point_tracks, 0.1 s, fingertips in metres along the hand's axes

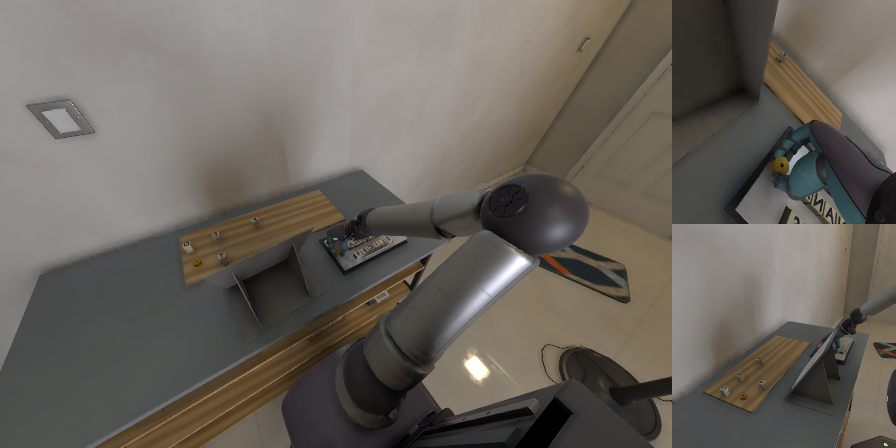R 5 95 789, 0 72 69, -69 -50 52, 18, tips 14 28 124, 24 60 125, 6 63 125, -10 41 57, -21 40 52. Base. Head -31 44. Camera 1411, 0 -71 -70
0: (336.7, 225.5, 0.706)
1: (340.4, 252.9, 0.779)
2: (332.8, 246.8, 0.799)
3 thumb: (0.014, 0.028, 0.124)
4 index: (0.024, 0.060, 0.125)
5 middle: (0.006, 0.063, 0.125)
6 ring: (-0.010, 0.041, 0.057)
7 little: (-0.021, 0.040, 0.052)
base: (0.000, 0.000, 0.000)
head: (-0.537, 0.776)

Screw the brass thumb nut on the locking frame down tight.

0: (336.9, 225.7, 0.707)
1: (338.5, 252.1, 0.784)
2: (335.0, 247.5, 0.798)
3 thumb: (0.019, 0.050, 0.117)
4 index: (0.022, 0.052, 0.122)
5 middle: (0.006, 0.053, 0.121)
6 ring: (-0.010, 0.042, 0.057)
7 little: (-0.021, 0.041, 0.051)
